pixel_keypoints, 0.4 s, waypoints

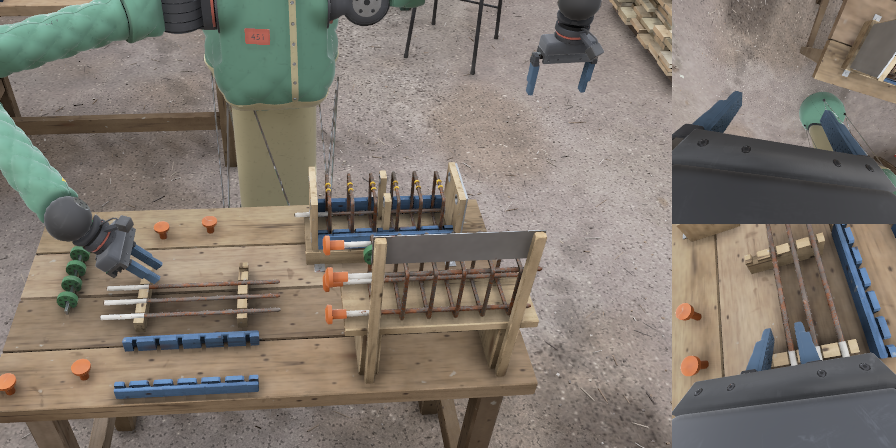R -383 98 1478, 66 52 54, 7 67 -74, 30. L 491 -304 1561, -2 73 68, -99 7 -10, 110. Base. Camera 1154, 2 -74 -68

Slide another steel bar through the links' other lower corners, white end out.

R282551521329579521327605522 B500500500
